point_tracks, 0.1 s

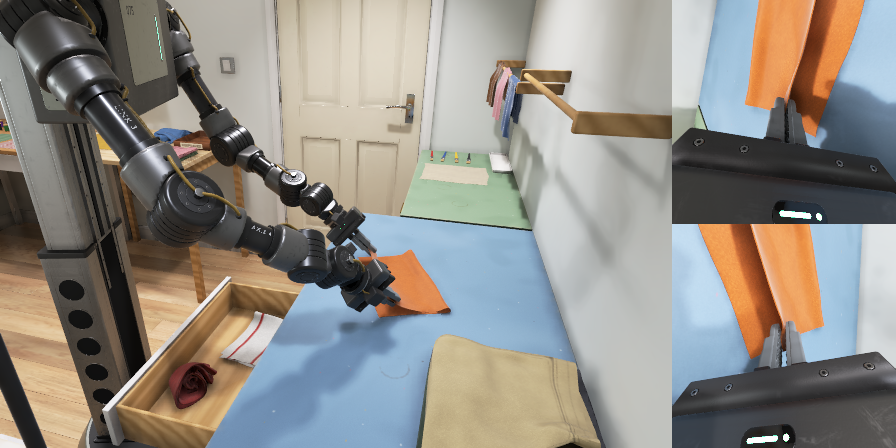R 131 173 993, 65 41 64, 67 -70 -24, 7. L 98 73 1199, 73 68 5, -67 70 24, 2. Base. Camera 1410, 0 -91 -42
0: (359.5, 280.8, 0.917)
1: (387.4, 301.7, 0.996)
2: (395.7, 293.9, 0.990)
10: (338.8, 220.0, 1.193)
11: (367.5, 252.0, 1.201)
12: (373.0, 246.5, 1.196)
base: (0.000, 0.000, 0.000)

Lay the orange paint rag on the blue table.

0: (358.3, 281.6, 0.917)
1: (386.8, 302.0, 0.996)
2: (394.1, 295.1, 0.990)
10: (338.2, 220.5, 1.194)
11: (366.5, 252.9, 1.202)
12: (372.8, 246.7, 1.196)
